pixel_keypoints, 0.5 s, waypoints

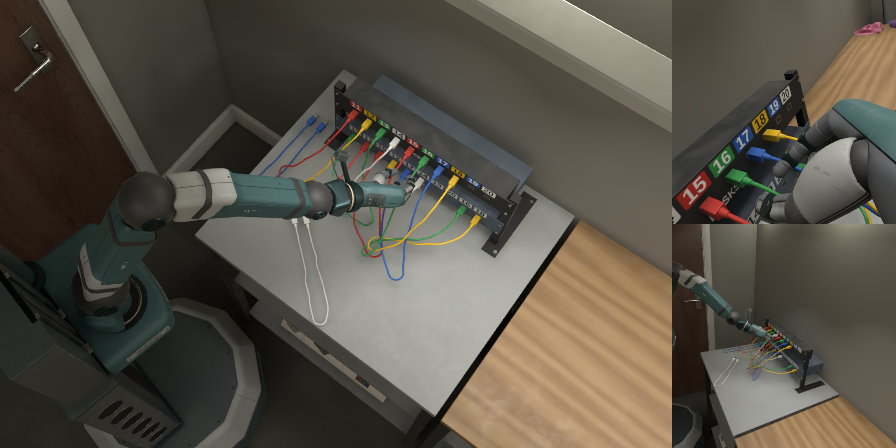R 142 -104 1606, 40 -46 79, 88 44 -18, 10, tips 15 29 124, 15 64 125, 6 43 74. Base. Camera 2480, -1 -38 -92

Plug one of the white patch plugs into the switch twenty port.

R489477470504438474514446476t500500500i500499500m500500500 B500500500
